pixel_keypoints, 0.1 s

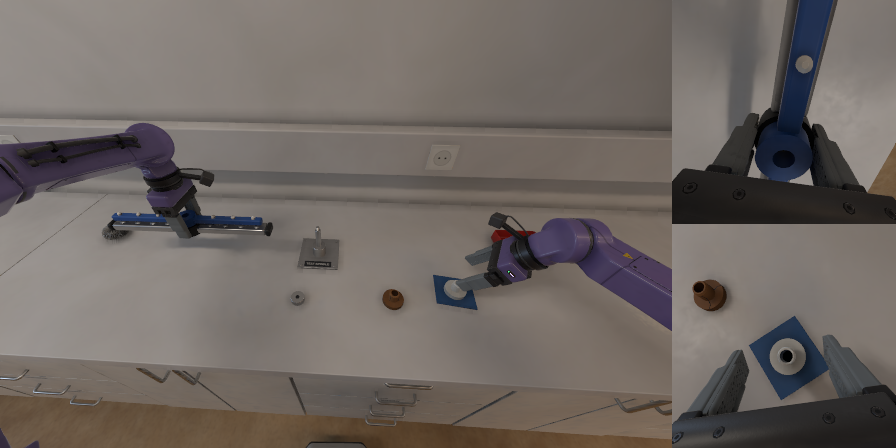R 326 117 584, -44 42 79, 57 -56 61, 80. L -374 3 614, 0 74 67, -6 67 -74, 54. Base. Camera 572, 0 -74 -67

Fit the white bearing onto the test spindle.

R680551509 L333440497348512504361487492 B500500500
